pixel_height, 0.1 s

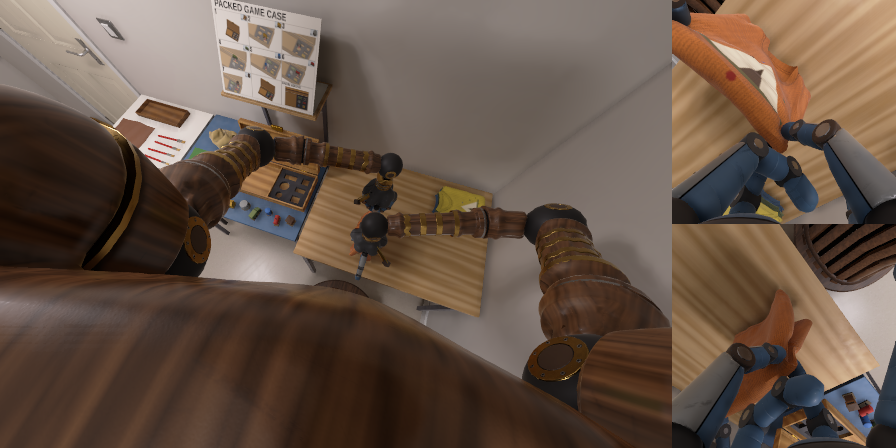R 123 895 258, 4 99 10, -96 1 27, 5, tips 0 -10 179, 140 0 161, 0 14 180, 26 0 113. L 167 893 416, -3 100 -8, -96 0 26, 2, tips 0 9 178, -26 0 114, 1 -13 179, -140 0 160. Base. Head 18 69. Camera 1127, 0 93 36, 100 0 0

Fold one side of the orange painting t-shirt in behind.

R365241247500501500495t500507497i500500500m501491496r500500501 L375206250500501500498t500495497i500500500m499507496r500500500 B500500500
